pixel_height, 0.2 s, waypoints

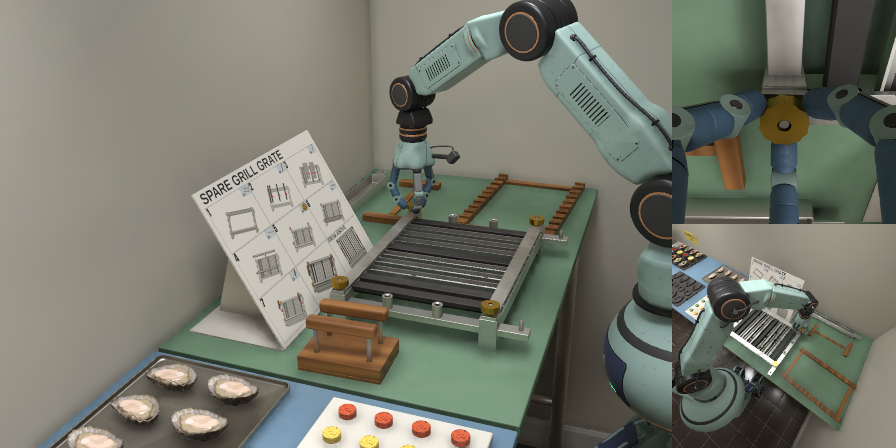R 148 586 1545, 1 100 0, -81 1 -59, 27, tips 0 -21 147, 19 11 147, -19 11 147. Base. Camera 664, -2 38 93, 100 4 0

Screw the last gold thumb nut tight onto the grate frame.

R413203079500502500484t500502499i494497499m504498499 B500500500
